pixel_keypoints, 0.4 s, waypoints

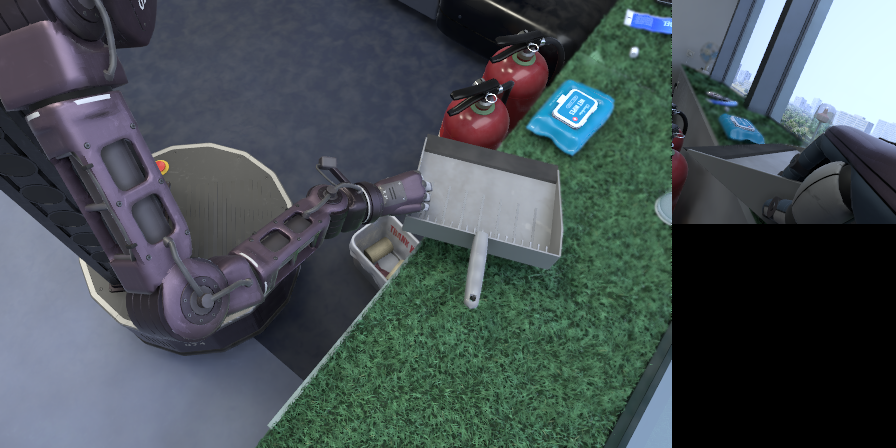R 134 -63 873, 40 -2 92, 87 -30 -38, 0, tips 14 32 104, 17 45 106, 4 37 102, -9 33 98, -22 42 91. Camera 1361, 0 -45 -90

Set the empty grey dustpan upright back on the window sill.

R602485486611482488622479488t496529485i499481491m502489492r499504502l499500500
